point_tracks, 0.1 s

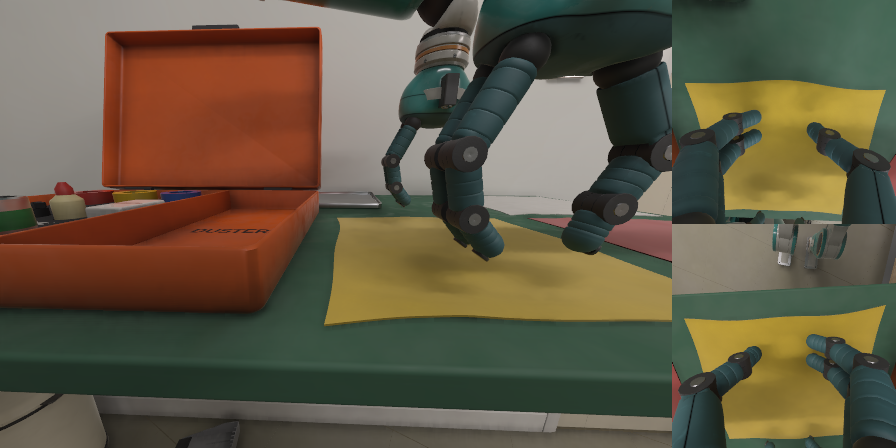R 120 2 139, 0 97 25, -100 0 3, 47, tips 0 -33 146, 12 31 146, -12 32 146. L 125 -42 310, -1 97 25, 100 2 -4, 48, tips 0 33 145, 12 -32 147, -12 -32 147. Base. Head 12 14. Camera 980, 0 -97 -25
0: (581.4, -11.7, 0.109)
1: (584.7, 227.0, 0.138)
2: (473.3, 226.4, 0.140)
3: (0.000, -0.033, 0.146)
4: (0.012, 0.031, 0.146)
5: (-0.012, 0.032, 0.146)
10: (435.8, 96.6, 0.280)
11: (450.5, 193.0, 0.309)
12: (400.6, 192.4, 0.311)
13: (0.000, 0.033, 0.145)
14: (0.012, -0.032, 0.147)
15: (-0.012, -0.032, 0.147)
base: (0.000, 0.000, 0.000)
head: (0.202, 0.248)

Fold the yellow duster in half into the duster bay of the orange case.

0: (579.3, 10.8, 0.110)
1: (581.2, 242.2, 0.140)
2: (471.4, 240.5, 0.142)
10: (435.0, 104.5, 0.283)
11: (449.6, 199.6, 0.311)
12: (400.2, 198.9, 0.313)
13: (0.000, 0.033, 0.146)
